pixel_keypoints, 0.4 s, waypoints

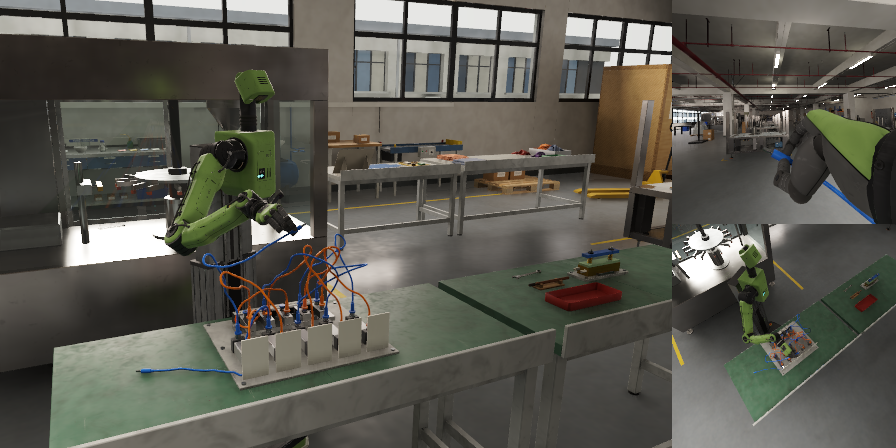R -103 25 1418, 70 66 -27, -3 -35 -93, 0, tips 18 37 105, 19 56 108, 6 45 63, -10 43 56. Base. Camera 1629, 1 -97 -24

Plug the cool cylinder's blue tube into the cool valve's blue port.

R430470499460516502460511496t502516491i504483488m500500498r500501499 B414493595
